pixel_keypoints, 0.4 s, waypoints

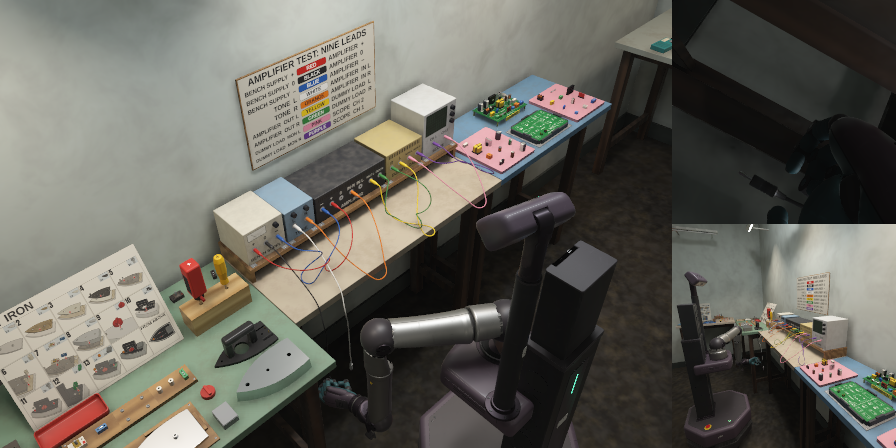R -13 513 1961, -15 -45 88, -98 16 -9, 18, tips 17 24 107, 17 70 108, 7 43 75, -10 40 66, -22 39 59. Base. Camera 2113, -6 -76 -65

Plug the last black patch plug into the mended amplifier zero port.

R500772503499732502490734503t500502499i500498499m500500499r500501499l501500499 B500500500
